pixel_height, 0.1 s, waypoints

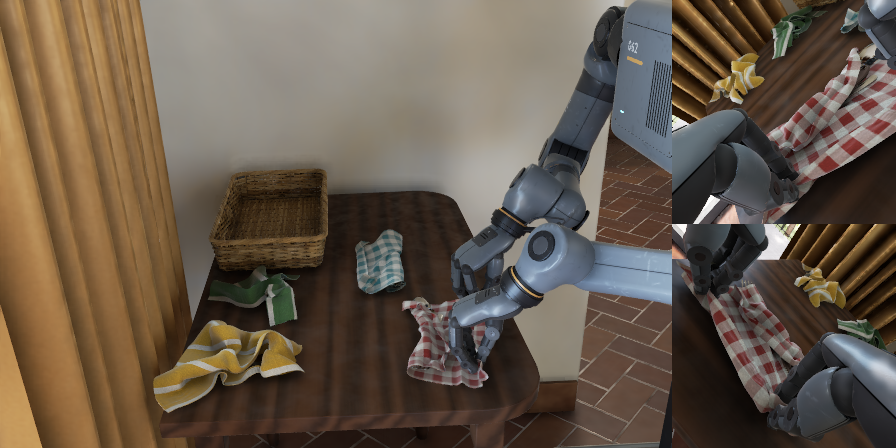R 226 616 1048, -1 100 0, -96 -1 -26, 0, tips 16 36 125, 24 50 125, 6 51 126, -13 48 121. L 190 614 883, 0 100 0, 97 0 -24, 0, tips 16 -39 124, 24 -51 125, 6 -49 125, -13 -47 121. Base. Camera 648, -2 40 92, 100 4 0

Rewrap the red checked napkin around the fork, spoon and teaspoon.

R475296041t503525490i499485494m500492496r500500500 L474354033501500500500t503477491i499515494m500507496r500500500 B500500500
